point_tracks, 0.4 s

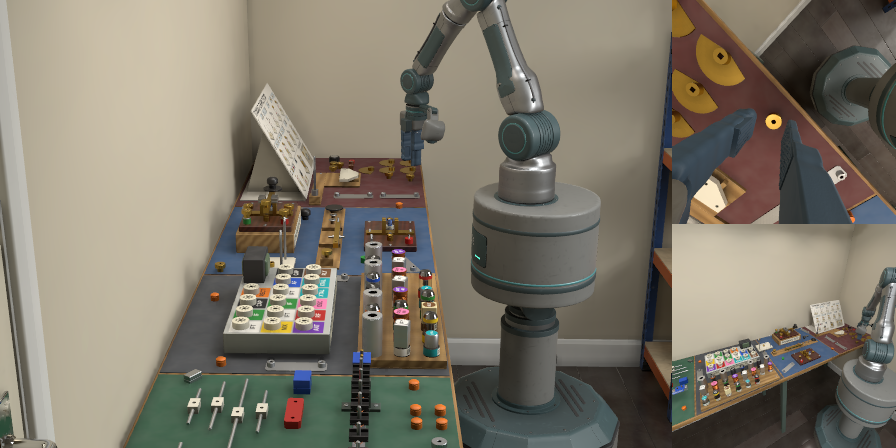R 240 -191 3060, 0 95 32, 47 29 -84, 35. Base. Camera 1626, -1 -95 -32
0: (414.9, 121.7, 3.021)
1: (409.2, 158.2, 3.082)
2: (418.7, 162.4, 3.037)
base: (0.000, 0.000, 0.000)

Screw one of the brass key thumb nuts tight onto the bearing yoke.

0: (415.1, 124.1, 3.022)
1: (409.3, 160.5, 3.084)
2: (418.8, 164.8, 3.039)
